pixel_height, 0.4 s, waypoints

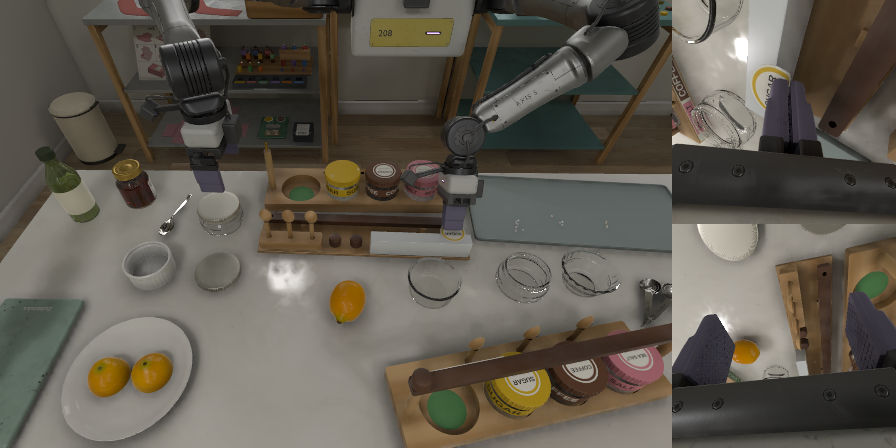R -204 433 536, 0 100 0, 6 0 100, 94. L 233 586 537, -2 86 -50, 4 50 86, 0. Base. Camera 646, 0 74 68, 100 1 0

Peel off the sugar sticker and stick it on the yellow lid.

R219164213 L451221063500500500501 B500500500
